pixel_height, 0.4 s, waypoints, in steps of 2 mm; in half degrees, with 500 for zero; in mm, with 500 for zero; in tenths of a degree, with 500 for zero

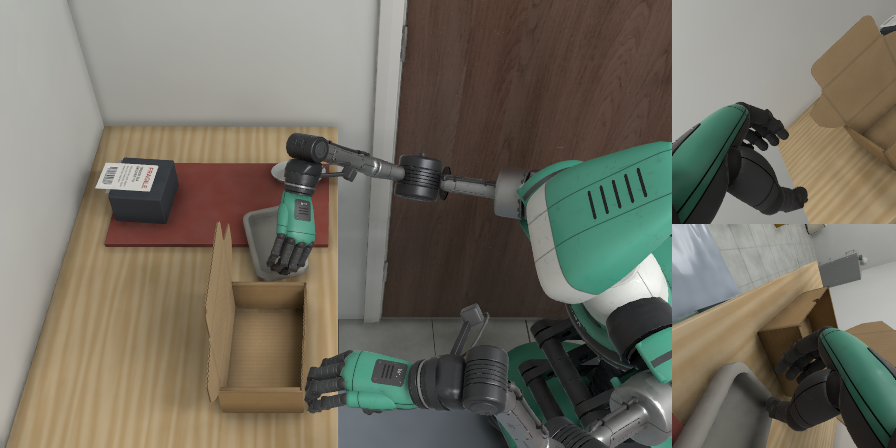R -97 1141 927, -45 88 -13, 27 0 -96, 28, tips 15 25 124, 21 68 126, 4 69 125, -12 69 122, -27 72 109. L 14 920 511, -37 92 9, 89 38 -24, 60, tips 15 -9 124, 21 -84 126, 4 -85 125, -12 -85 122, -28 -86 109. Base. Camera 2024, 0 75 67, 100 0 0

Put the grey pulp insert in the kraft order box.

R284270423499498500484t500507500i500489499m500492500r500492500l500492500 L343395551500500499499t500500500i500501500m500500500r500500500 B499500500
